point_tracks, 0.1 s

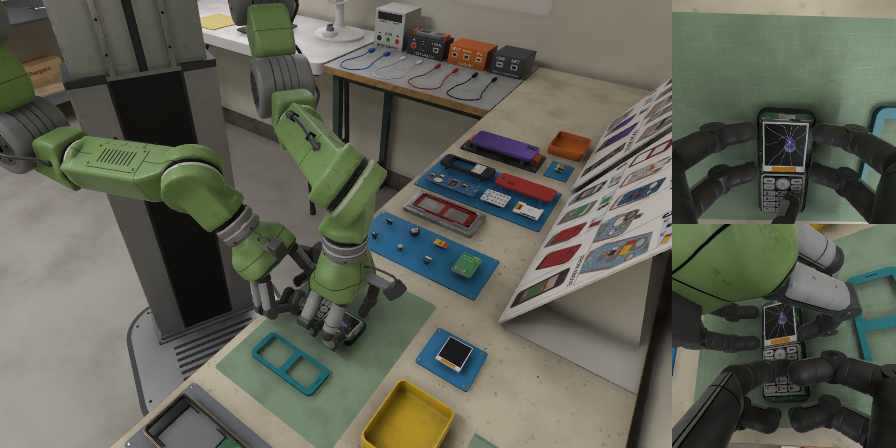R -36 119 675, 62 71 33, -61 70 -36, 0, tips 0 1 146, 18 11 108, -18 11 109, -18 -11 108. L 9 150 668, -2 78 63, -60 49 -63, 41, tips 18 28 131, 18 -28 131, -18 -29 131, -18 29 131. Base. Camera 543, 1 -78 -63
0: (258.4, 246.3, 0.635)
1: (315.4, 295.6, 0.679)
2: (307.2, 305.5, 0.671)
3: (0.000, 0.001, 0.146)
4: (0.018, 0.011, 0.108)
5: (-0.018, 0.011, 0.109)
6: (-0.018, -0.011, 0.108)
10: (343.2, 264.9, 0.592)
11: (328.9, 334.9, 0.648)
12: (352.6, 309.3, 0.687)
13: (0.018, 0.028, 0.131)
14: (0.018, -0.028, 0.131)
15: (-0.018, -0.029, 0.131)
16: (-0.018, 0.029, 0.131)
base: (0.000, 0.000, 0.000)

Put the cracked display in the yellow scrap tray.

0: (258.6, 247.4, 0.637)
1: (315.3, 296.5, 0.680)
2: (307.1, 306.5, 0.673)
3: (0.000, 0.000, 0.147)
4: (0.018, 0.011, 0.109)
6: (-0.018, -0.012, 0.108)
10: (343.3, 264.9, 0.592)
11: (330.4, 333.4, 0.650)
12: (351.3, 310.7, 0.684)
13: (0.018, 0.024, 0.131)
14: (0.018, -0.024, 0.131)
15: (-0.018, -0.024, 0.131)
16: (-0.018, 0.024, 0.131)
